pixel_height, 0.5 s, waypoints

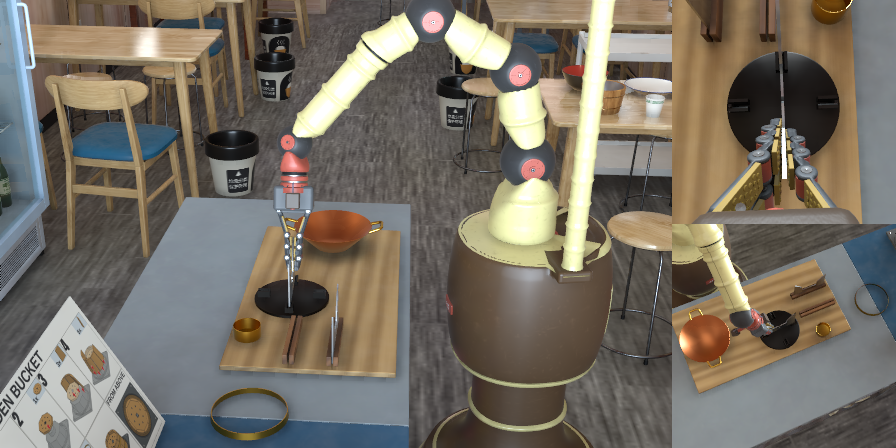R -98 970 1896, -2 94 -35, -100 0 4, 3. Camera 1052, 0 42 91, 100 0 0

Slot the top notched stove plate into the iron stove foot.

R292264075500500500497
